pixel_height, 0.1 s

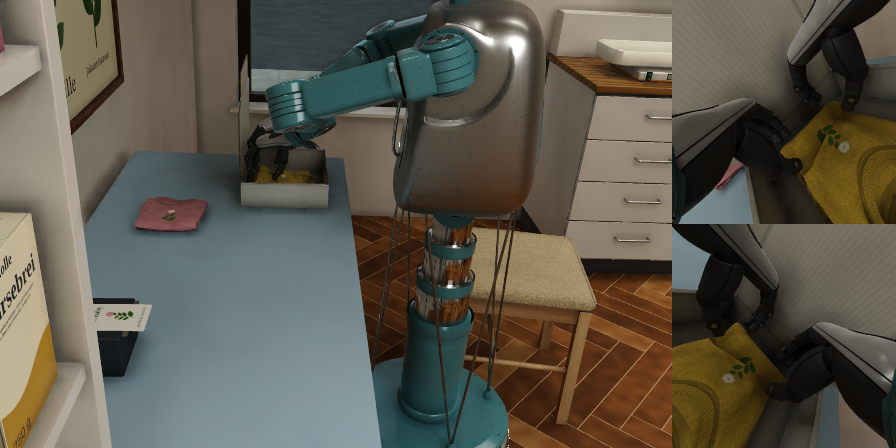R -153 645 1698, -16 98 -15, -93 -20 -29, 37, tips 15 21 124, 21 73 126, 4 74 125. L -148 646 1601, -18 98 13, 95 20 -22, 37, tips 15 -21 124, 21 -73 125, 4 -73 125. Base. Camera 710, 2 44 90, 100 -5 0

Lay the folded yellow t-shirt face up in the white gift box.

R267152080501499500501t500500500i500501500m500500500 L265166078499501500501t500500500i500500500m500500500
